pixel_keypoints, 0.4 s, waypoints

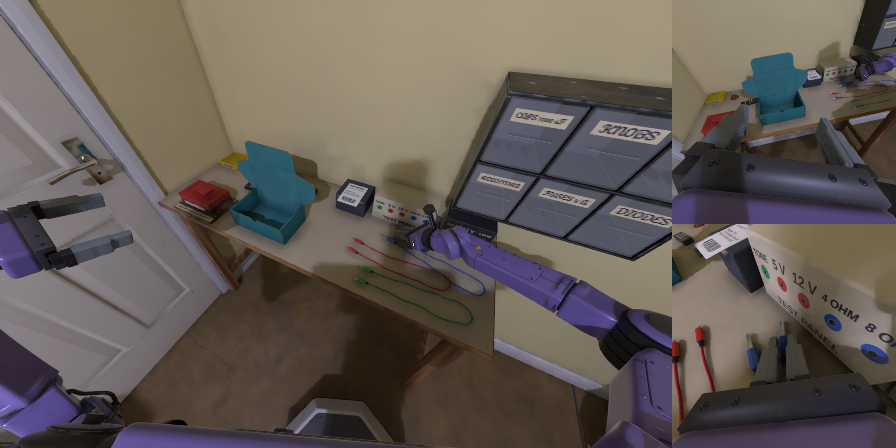R 224 28 784, -43 -11 90, 85 -38 36, 13. L -409 -8 407, 54 -34 77, 73 65 -23, 94. Base. Camera 1387, 0 -69 -73

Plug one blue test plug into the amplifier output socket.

R595515465565507474570505468 L161533501 B500500500
